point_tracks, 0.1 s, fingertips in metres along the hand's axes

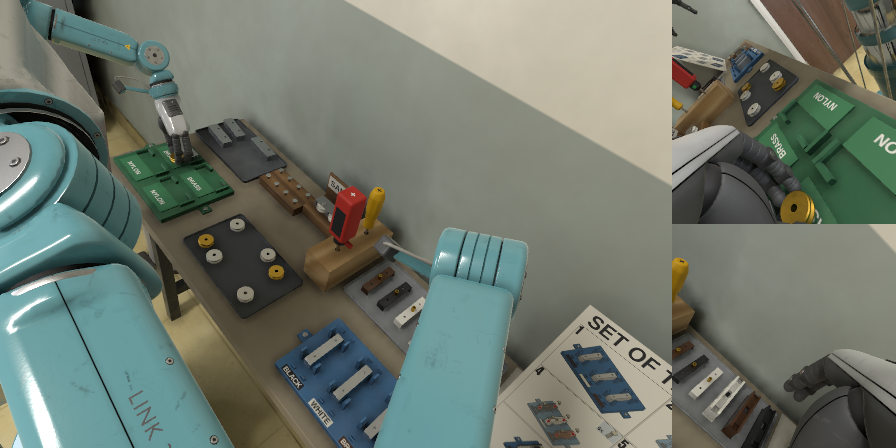R 150 124 542, -17 69 71, 73 -39 56, 96, tips 15 -12 123, 21 106 124, 4 106 125. L -394 -173 1021, -17 69 71, -66 -61 44, 25, tips 15 -26 124, 24 -66 126, 6 -66 125. Base. Camera 706, 17 -69 -71
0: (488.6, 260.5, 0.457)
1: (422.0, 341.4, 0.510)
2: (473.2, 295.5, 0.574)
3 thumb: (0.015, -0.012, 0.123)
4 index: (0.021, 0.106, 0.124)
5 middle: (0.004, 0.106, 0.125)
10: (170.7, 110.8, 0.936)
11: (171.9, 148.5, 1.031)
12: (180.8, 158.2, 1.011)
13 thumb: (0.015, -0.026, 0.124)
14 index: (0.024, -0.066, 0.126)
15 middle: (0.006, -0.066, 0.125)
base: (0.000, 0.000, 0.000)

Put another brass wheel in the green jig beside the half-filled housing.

10: (171.7, 111.5, 0.938)
11: (172.1, 148.9, 1.033)
12: (181.3, 158.9, 1.013)
13 thumb: (0.015, -0.025, 0.124)
14 index: (0.024, -0.067, 0.126)
15 middle: (0.006, -0.067, 0.125)
